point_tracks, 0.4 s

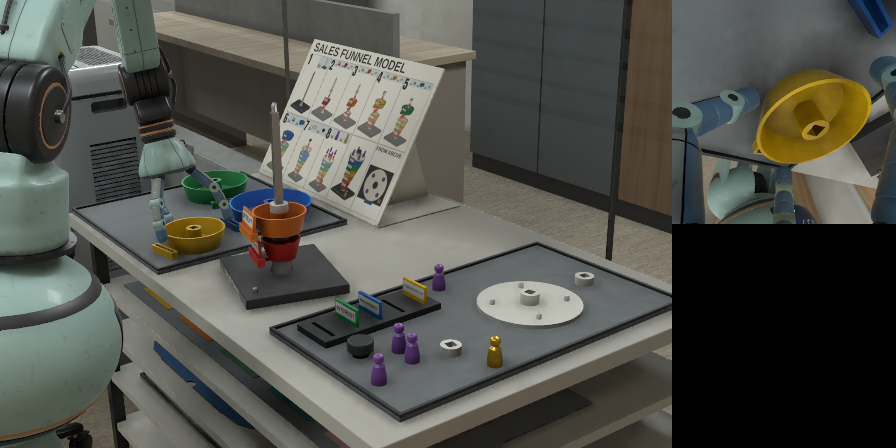R -263 1 1683, 23 96 14, 67 -5 -74, 109, tips 0 -31 146, 68 40 146, -68 39 146. Base. Camera 1389, -3 -94 -34
0: (163.3, 155.6, 1.666)
1: (161.0, 225.7, 1.731)
2: (202.5, 221.7, 1.635)
3: (0.000, -0.031, 0.146)
4: (0.068, 0.040, 0.146)
5: (-0.068, 0.039, 0.146)
base: (0.000, 0.000, 0.000)

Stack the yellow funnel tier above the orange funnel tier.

0: (164.4, 158.5, 1.666)
1: (163.5, 228.3, 1.727)
2: (202.1, 224.8, 1.638)
3: (0.000, -0.024, 0.146)
4: (0.064, 0.037, 0.147)
5: (-0.063, 0.036, 0.147)
base: (0.000, 0.000, 0.001)
